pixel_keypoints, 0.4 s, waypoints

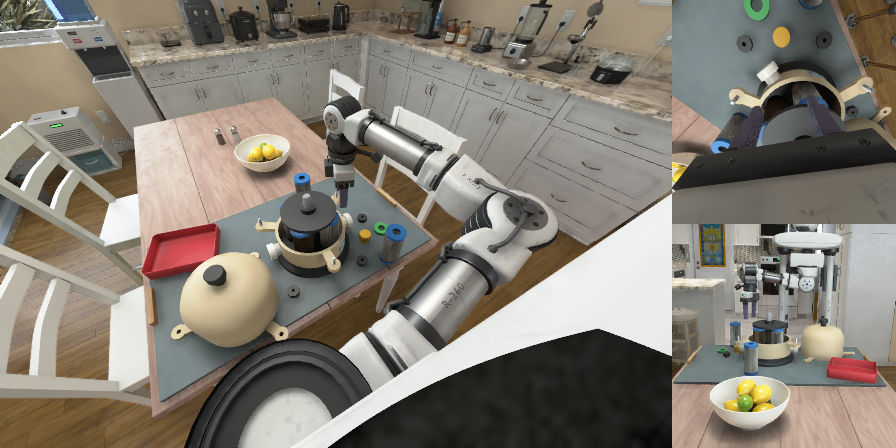R 16 -83 644, 1 65 76, 11 75 -65, 62. Base. Head -27 49. Camera 652, 0 -66 -75

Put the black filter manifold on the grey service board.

R473382411477430427477459420 E500500
